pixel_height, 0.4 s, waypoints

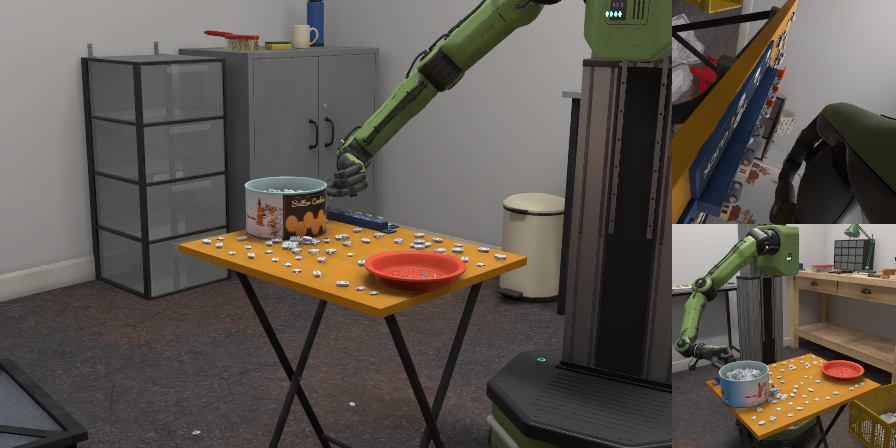R -13 382 1811, -68 24 -69, 68 -12 -72, 0, tips 18 39 106, 20 51 108, 7 44 67, -10 42 60. Base. Camera 444, 0 24 97, 100 -1 0

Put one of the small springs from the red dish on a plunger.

R326193055498506515500t501503499i500498499m500500500r500500500 B500500500
